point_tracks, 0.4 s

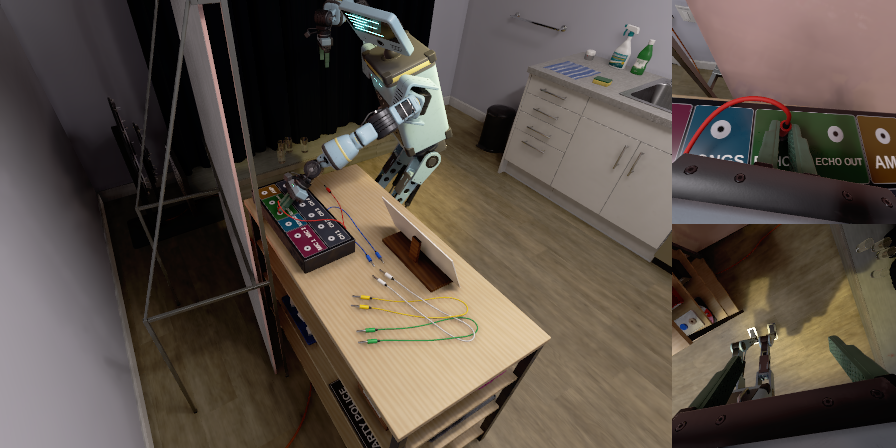R -61 -858 2058, 0 75 66, -24 -64 73, 110. L -219 -66 1573, -64 71 27, -37 -61 70, 13. Base. Camera 1086, 0 -75 -66
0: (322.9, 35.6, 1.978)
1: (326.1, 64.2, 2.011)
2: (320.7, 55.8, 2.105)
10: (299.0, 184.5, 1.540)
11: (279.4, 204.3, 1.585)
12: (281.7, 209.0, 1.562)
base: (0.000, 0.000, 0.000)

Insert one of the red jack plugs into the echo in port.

0: (322.6, 35.6, 1.977)
1: (325.9, 64.2, 2.010)
2: (320.5, 55.8, 2.104)
10: (299.0, 187.5, 1.551)
11: (280.5, 208.1, 1.593)
12: (281.8, 211.0, 1.579)
